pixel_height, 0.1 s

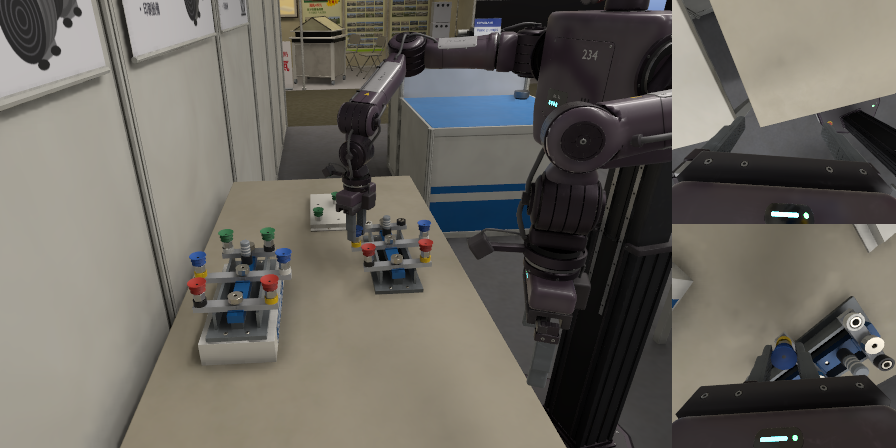R 40 518 1019, -1 100 0, 57 0 82, 32. L 257 419 482, 0 100 0, 30 0 95, 110. Base. Camera 609, -1 44 90, 100 2 0

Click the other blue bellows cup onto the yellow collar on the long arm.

R356234087500500500468 L532344190500500500500 B500500500
